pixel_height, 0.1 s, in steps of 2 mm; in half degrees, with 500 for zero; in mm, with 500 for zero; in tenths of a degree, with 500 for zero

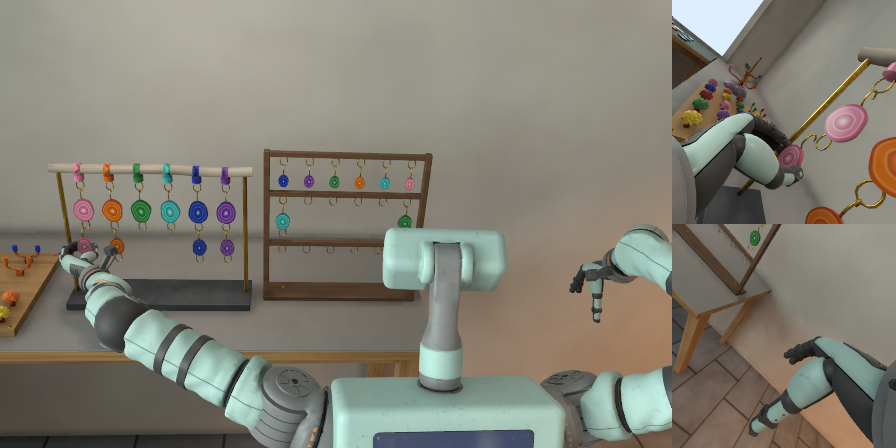R 529 683 1015, 0 100 0, -8 0 100, 81, tips 13 -10 103, 18 89 104, 3 90 105. L -536 746 1244, -7 0 100, 100 0 7, 27, tips 12 -20 104, 17 -59 105, 3 -60 105. Base. Camera 1707, 3 47 88, 100 -6 0

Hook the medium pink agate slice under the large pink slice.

R585301512500500500500 L084245481500500500485t501488497i500508498m500504499 B500500500
